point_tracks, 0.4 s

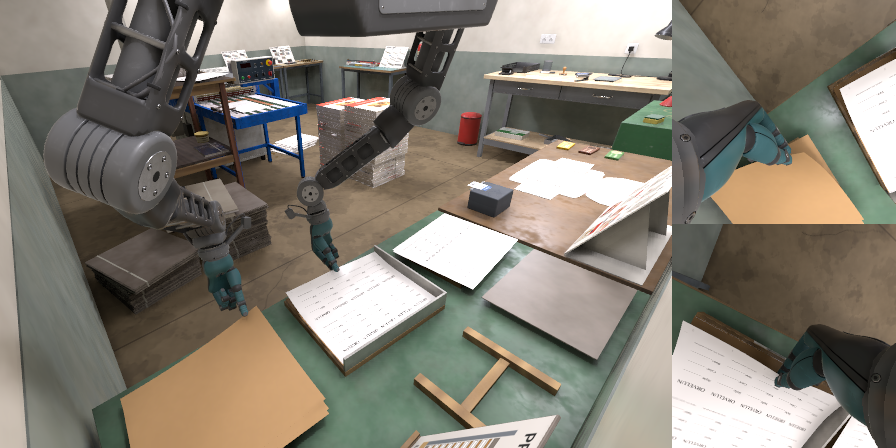R -4 122 946, 52 81 -29, -22 45 87, 0, tips 15 39 126, 16 53 126, 6 44 66, -10 42 59. L -208 196 771, 53 80 -28, 37 -51 -77, 0, tips 12 -38 126, 17 -50 125, 7 -44 67, -10 -42 59. Base. Camera 1465, -4 -86 -51
0: (312.1, 231.7, 0.981)
1: (334.4, 265.8, 0.937)
2: (332.8, 268.2, 0.955)
3: (0.015, 0.039, 0.126)
4: (0.016, 0.053, 0.126)
5: (0.006, 0.044, 0.066)
6: (-0.010, 0.042, 0.059)
10: (219.8, 265.2, 0.804)
11: (243.6, 308.4, 0.763)
12: (242.1, 311.2, 0.779)
13: (0.012, -0.038, 0.126)
14: (0.017, -0.050, 0.125)
15: (0.007, -0.044, 0.067)
16: (-0.010, -0.042, 0.059)
base: (0.000, 0.000, 0.000)

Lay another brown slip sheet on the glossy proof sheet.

0: (312.4, 231.0, 0.980)
1: (334.8, 265.0, 0.936)
2: (333.2, 267.5, 0.954)
3: (0.015, 0.039, 0.124)
4: (0.016, 0.055, 0.125)
5: (0.006, 0.044, 0.071)
6: (-0.010, 0.041, 0.063)
10: (221.3, 271.9, 0.818)
11: (244.7, 314.7, 0.777)
12: (243.2, 317.4, 0.792)
13: (0.015, -0.039, 0.124)
14: (0.016, -0.054, 0.125)
15: (0.007, -0.044, 0.071)
16: (-0.010, -0.041, 0.063)
